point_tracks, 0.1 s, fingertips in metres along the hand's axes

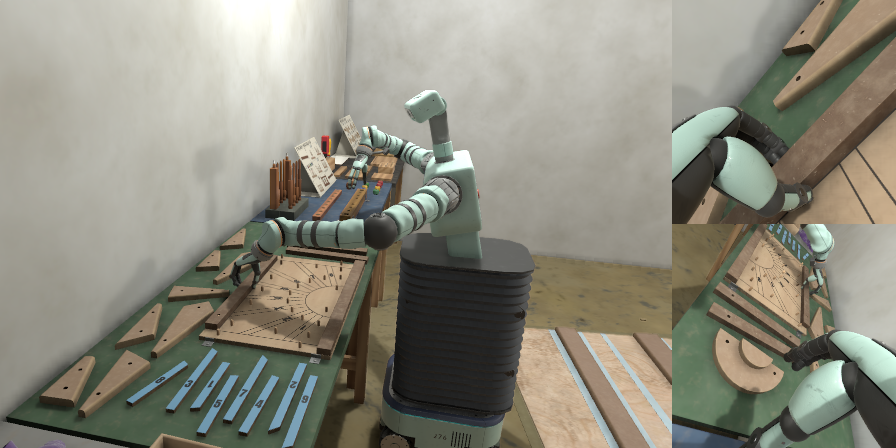R 90 -157 1849, -3 95 32, -54 25 -81, 81, tips 13 -10 103, 18 89 104, 3 90 105. L -261 176 1376, -5 95 32, 97 11 -20, 27, tips 12 -19 104, 15 -58 105, 3 -59 105. Base. Camera 638, 4 -95 -32
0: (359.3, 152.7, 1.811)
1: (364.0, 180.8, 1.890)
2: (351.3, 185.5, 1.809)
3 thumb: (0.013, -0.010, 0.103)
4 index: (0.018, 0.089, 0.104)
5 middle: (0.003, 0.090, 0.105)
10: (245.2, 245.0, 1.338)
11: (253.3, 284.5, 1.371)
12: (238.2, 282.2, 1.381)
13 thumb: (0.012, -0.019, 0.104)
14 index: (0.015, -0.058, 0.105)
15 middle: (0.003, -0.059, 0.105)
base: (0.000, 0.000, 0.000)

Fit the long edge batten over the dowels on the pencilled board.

0: (359.1, 152.6, 1.810)
1: (363.8, 180.7, 1.889)
2: (351.1, 185.4, 1.808)
10: (244.8, 244.7, 1.337)
11: (253.1, 284.2, 1.370)
12: (237.9, 282.0, 1.379)
13 thumb: (0.012, -0.018, 0.104)
14 index: (0.014, -0.059, 0.105)
15 middle: (0.003, -0.060, 0.105)
